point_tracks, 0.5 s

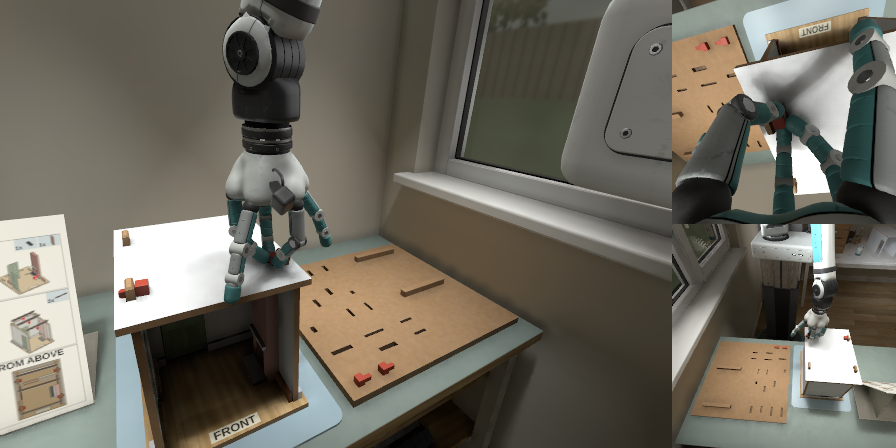R -91 44 469, -5 91 41, -82 -28 51, 9, tips 0 -13 145, 92 -30 144, 5 8 144, -8 12 146, -89 -29 145. Base. Camera 469, 5 -93 -36
0: (267.6, 171.4, 0.420)
1: (277.5, 257.9, 0.461)
2: (262.7, 251.3, 0.476)
3: (0.000, -0.013, 0.145)
4: (0.092, -0.030, 0.144)
5: (0.005, 0.008, 0.144)
6: (-0.008, 0.012, 0.146)
7: (-0.089, -0.029, 0.145)
base: (0.000, 0.000, 0.000)

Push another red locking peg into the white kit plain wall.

0: (267.7, 170.6, 0.419)
1: (278.2, 257.5, 0.460)
2: (262.4, 250.4, 0.476)
3: (0.000, -0.014, 0.145)
4: (0.091, -0.030, 0.145)
5: (0.006, 0.008, 0.143)
6: (-0.009, 0.012, 0.147)
7: (-0.090, -0.029, 0.145)
